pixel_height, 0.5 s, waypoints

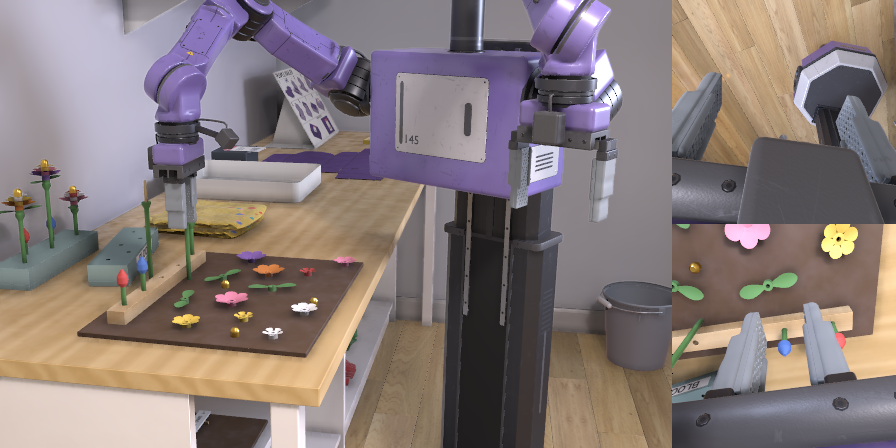R -243 322 1254, 0 100 0, -20 0 -98, 31. L 269 230 964, 0 100 0, -74 0 67, 94. Base. Camera 484, 0 26 97, 100 0 0

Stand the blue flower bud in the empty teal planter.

R140247103500561500500 L557203254
